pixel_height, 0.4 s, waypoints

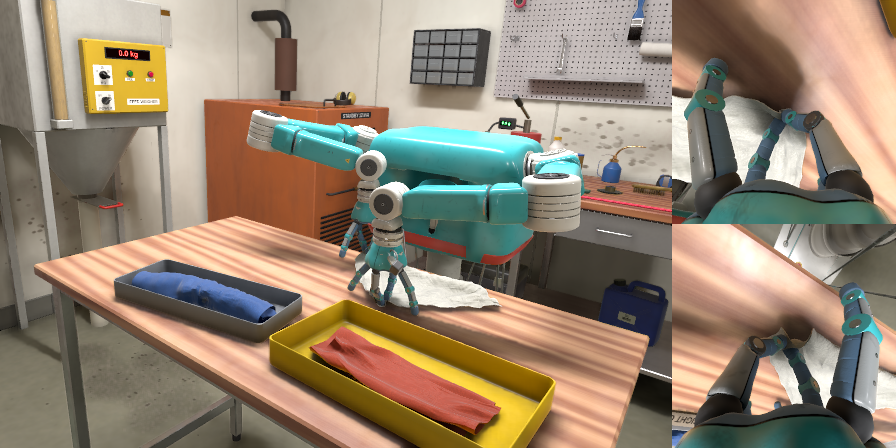R 95 408 1180, 0 100 -1, 59 -1 -81, 0, tips 0 -3 122, 75 0 122, 0 6 123, -76 0 122. L 117 437 943, 0 100 1, -62 1 -79, 0, tips 0 5 123, 76 0 121, 0 -7 124, -82 0 119. Base. Camera 450, 1 28 96, 100 -4 0

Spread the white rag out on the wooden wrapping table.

R365248041500500501500t500522483i500500500m500468472r500500500 L382299011500500499500t500476482i500500500m500535470r505500503 B500500500
